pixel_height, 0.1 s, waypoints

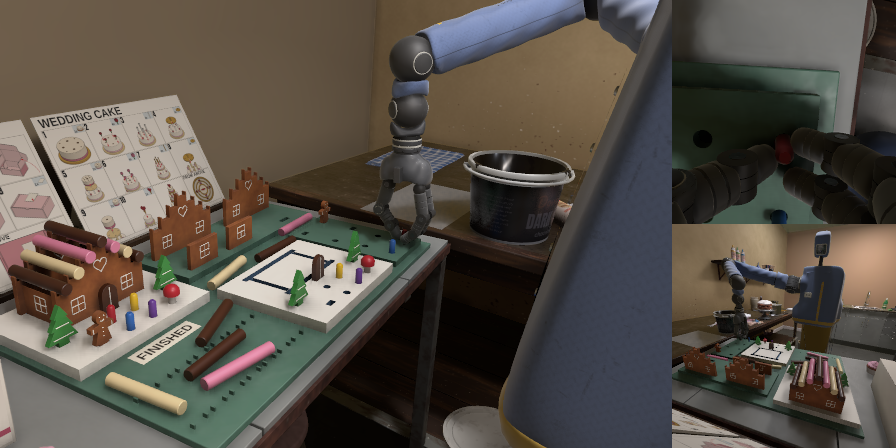R 161 453 1150, 4 100 -2, 88 -4 -48, 6, tips 0 -16 176, 15 14 178, -15 10 178. Camera 503, 1 36 93, 100 -4 0

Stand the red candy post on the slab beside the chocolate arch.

R402229054500500500494t500507497i500494498m500496498
